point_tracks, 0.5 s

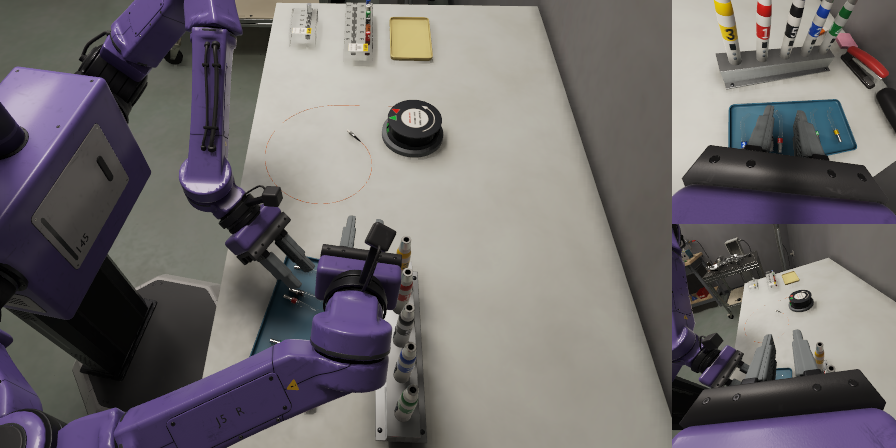R 38 9 652, 12 -55 83, 99 13 -5, 26. L -62 82 809, 66 71 25, -52 67 -54, 29. Camera 816, -1 -56 -83
0: (355.9, 288.9, 0.553)
1: (346.3, 227.3, 0.653)
2: (380.4, 231.9, 0.651)
10: (247.1, 221.1, 0.780)
11: (289.4, 283.1, 0.796)
12: (306.0, 261.7, 0.823)

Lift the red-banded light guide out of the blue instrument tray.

0: (355.9, 289.1, 0.553)
1: (346.3, 227.4, 0.653)
2: (380.4, 232.0, 0.651)
10: (237.5, 249.8, 0.795)
11: (278.9, 304.8, 0.835)
12: (292.6, 281.5, 0.860)
